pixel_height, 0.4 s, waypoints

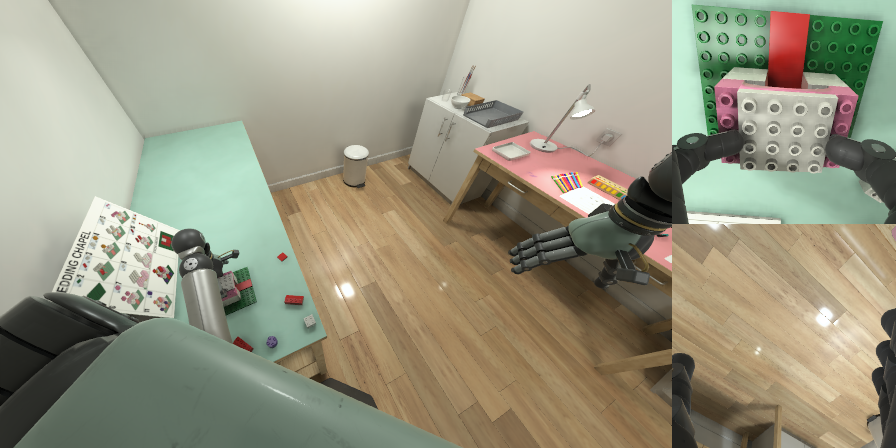R 447 400 225, 0 100 0, -94 0 34, 126, tips 0 -75 145, 23 74 147, 0 74 147, -23 74 147. L -394 724 356, 2 100 -2, 44 -2 -90, 53, tips 0 37 132, 23 -87 141, 0 -34 133, -23 -81 144. Base. Head 20 49. Camera 799, 0 75 66, 100 0 0

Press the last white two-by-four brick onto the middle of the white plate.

R558269399500500500500i500500500m500500500r500500500 L219279100500500500501t500500500i500489492m500499501r500482489 B500500500
